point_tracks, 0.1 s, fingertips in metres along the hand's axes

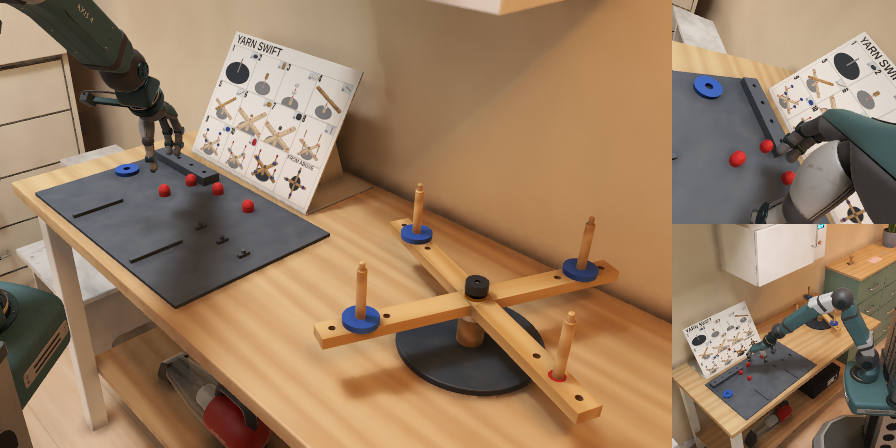R -335 -130 1310, -1 87 49, 26 -47 84, 62, tips 15 8 125, 23 85 125, 6 85 125. Base. Camera 655, 1 -87 -49
0: (154.7, 96.2, 1.251)
1: (152.0, 164.3, 1.275)
2: (172.3, 147.8, 1.344)
3 thumb: (0.015, 0.008, 0.125)
4 index: (0.023, 0.085, 0.125)
5 middle: (0.006, 0.085, 0.125)
base: (0.000, 0.000, 0.000)

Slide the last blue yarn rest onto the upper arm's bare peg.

0: (142.4, 94.5, 1.292)
1: (141.0, 160.6, 1.317)
2: (158.6, 144.2, 1.387)
3 thumb: (0.016, 0.008, 0.125)
5 middle: (0.006, 0.086, 0.125)
